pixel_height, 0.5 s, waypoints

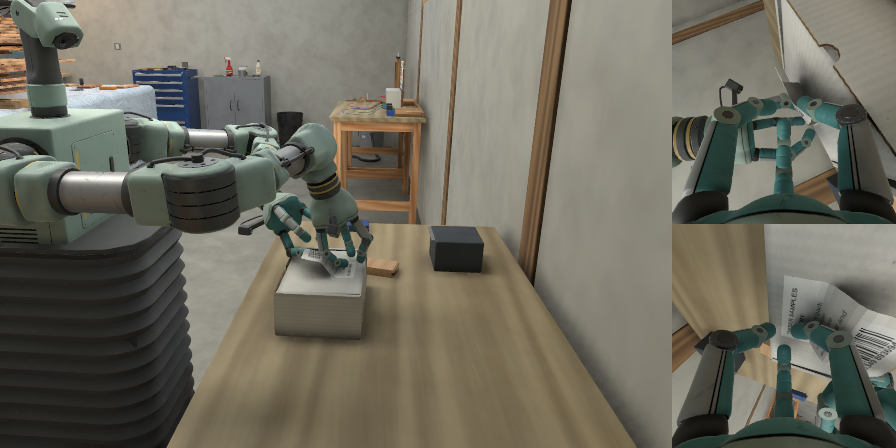R 33 399 1005, 32 93 19, -83 19 52, 22, tips 0 -20 146, 16 9 146, -17 10 147. L -46 368 1007, 55 27 -79, -32 94 10, 25, tips 0 26 146, 16 -9 145, -15 -9 146. Base. Camera 503, 0 31 95, 100 -1 0

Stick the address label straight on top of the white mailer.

R350257100500500500509t500500500i511508504m500500500 L307240135500500500504t500491499i507496502m493497501 B500500500
